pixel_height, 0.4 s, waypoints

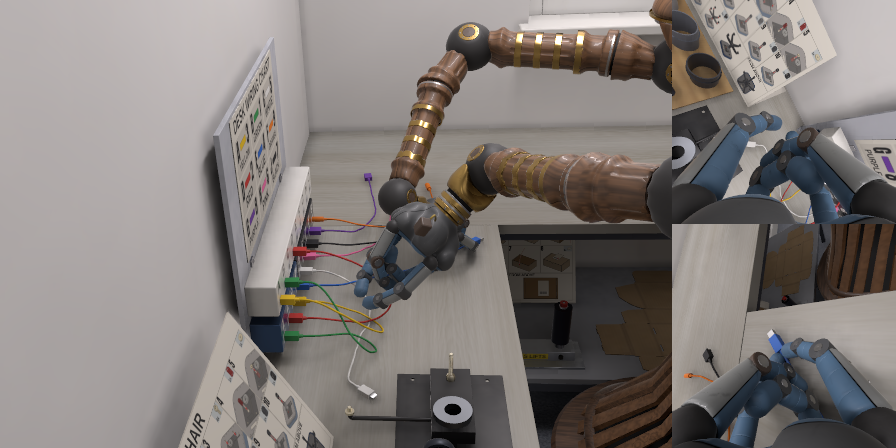R 254 948 1567, 59 69 42, -56 73 -40, 0, tips 0 27 136, 10 -2 176, 0 -26 94, -11 -2 176. L 11 718 1044, -73 63 -26, -60 -77 -22, 0, tips 0 -27 137, 17 0 179, 0 26 94, -17 0 179. Base. Camera 962, -3 49 87, 100 6 0

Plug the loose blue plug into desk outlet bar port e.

R466237027500496500500t500508484i482503487m500501516r517503488 L367292244500500500500t500493485i501500499m500499515r500500500 B500500500
